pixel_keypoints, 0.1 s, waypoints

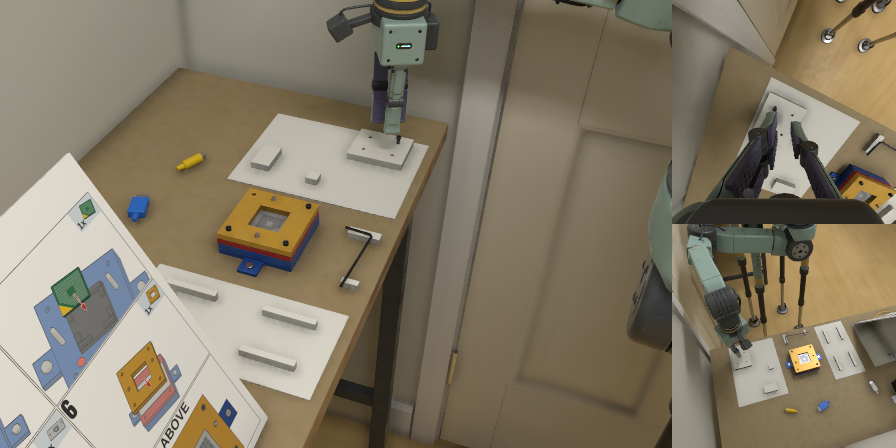R 71 -141 993, -3 76 64, 11 64 -76, 17. Base. Camera 594, 3 -76 -64

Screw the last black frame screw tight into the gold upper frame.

R565215519554328517561351518 B500501500
